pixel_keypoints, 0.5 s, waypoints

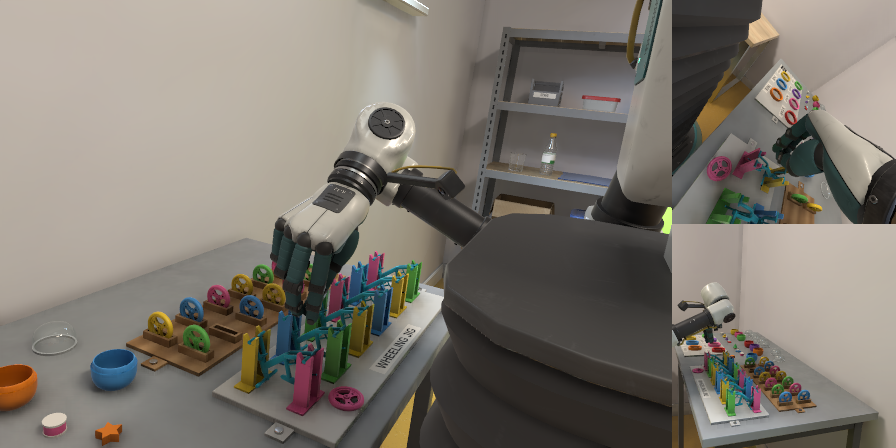R -31 91 553, -28 94 19, -42 5 -91, 0, tips 15 43 123, 25 51 126, 6 51 126, -10 41 60, -22 40 55. Base. Camera 359, 10 -96 -26

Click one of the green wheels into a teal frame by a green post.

R382475609379602639358617618t500487502i500513500m501512500r500500504l500500503 B500500500
